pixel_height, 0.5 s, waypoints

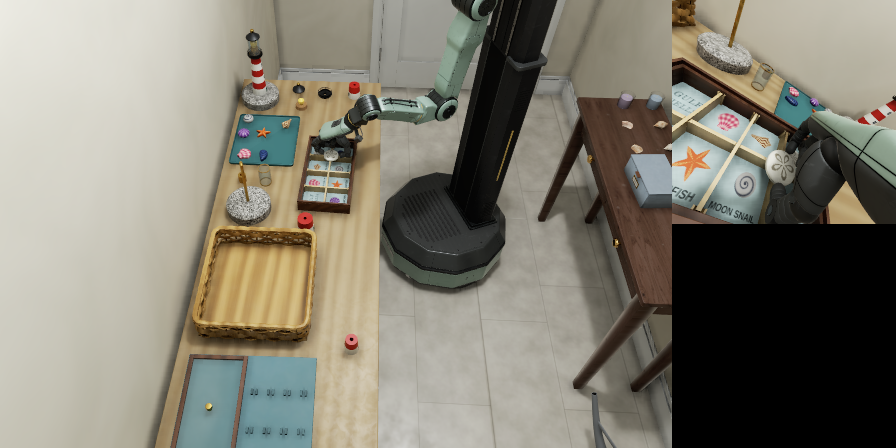R -21 1484 1493, -1 100 0, -97 0 24, 33, tips 21 20 133, 21 93 135, 8 52 85, -13 48 75. Base. Camera 1522, 0 79 62, 100 0 0

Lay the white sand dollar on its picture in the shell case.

R331147070500500500501t500499501i500500500m500501504r500500505 B500500500
